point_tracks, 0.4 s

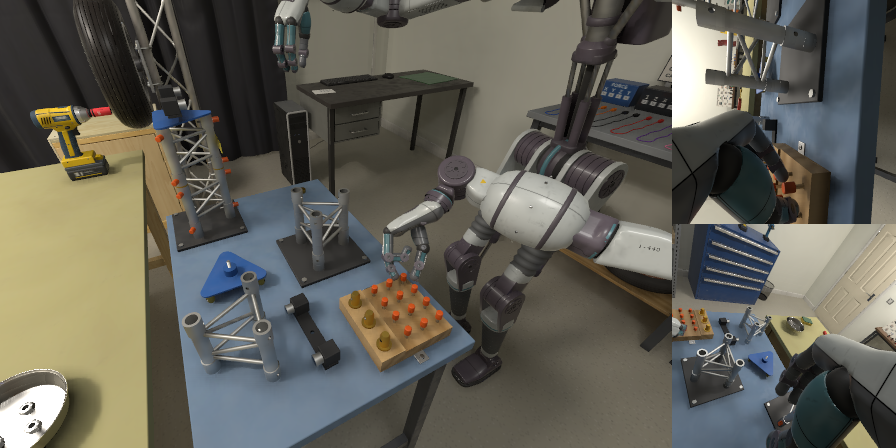R -107 -437 837, 0 80 60, -41 55 -73, 44, tips 21 26 153, 34 90 154, 9 90 154. L 159 113 719, -3 99 -15, 100 3 -5, 11, tips 21 -35 153, 23 -80 154, 9 -55 93. Base. Camera 1283, -1 -80 -60
0: (291.5, 7.2, 0.765)
1: (301.2, 59.4, 0.861)
2: (289.3, 63.3, 0.814)
3: (0.021, 0.026, 0.153)
4: (0.034, 0.090, 0.154)
5: (0.009, 0.090, 0.154)
10: (403.5, 220.5, 0.736)
11: (410.3, 271.8, 0.718)
12: (396.7, 271.3, 0.719)
13: (0.021, -0.035, 0.153)
14: (0.023, -0.080, 0.154)
15: (0.009, -0.055, 0.093)
base: (0.000, 0.000, 0.000)

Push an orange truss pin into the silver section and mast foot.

0: (291.5, 7.2, 0.765)
1: (301.2, 59.4, 0.861)
2: (289.3, 63.3, 0.813)
3: (0.021, 0.025, 0.153)
4: (0.034, 0.091, 0.154)
10: (403.5, 220.1, 0.737)
11: (408.0, 271.2, 0.719)
12: (398.3, 270.8, 0.721)
13: (0.021, -0.043, 0.154)
14: (0.024, -0.075, 0.155)
15: (0.009, -0.054, 0.093)
